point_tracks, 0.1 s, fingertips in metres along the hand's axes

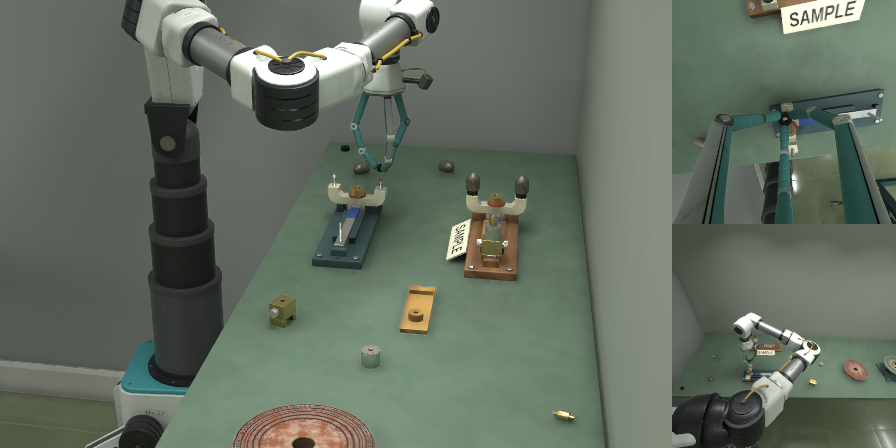R 90 -116 1964, 1 92 40, -76 27 -59, 15, tips 0 -12 199, 13 8 199, -12 8 199. Base. Camera 795, -1 -92 -40
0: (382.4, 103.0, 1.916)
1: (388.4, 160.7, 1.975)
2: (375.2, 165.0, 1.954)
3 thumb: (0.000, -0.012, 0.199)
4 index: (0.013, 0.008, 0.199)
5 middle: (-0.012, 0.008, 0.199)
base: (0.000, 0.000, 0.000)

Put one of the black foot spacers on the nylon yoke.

0: (381.1, 107.0, 1.915)
1: (383.9, 165.5, 1.969)
2: (376.5, 168.0, 1.957)
3 thumb: (0.000, -0.004, 0.196)
4 index: (0.000, 0.003, 0.194)
5 middle: (0.001, 0.000, 0.194)
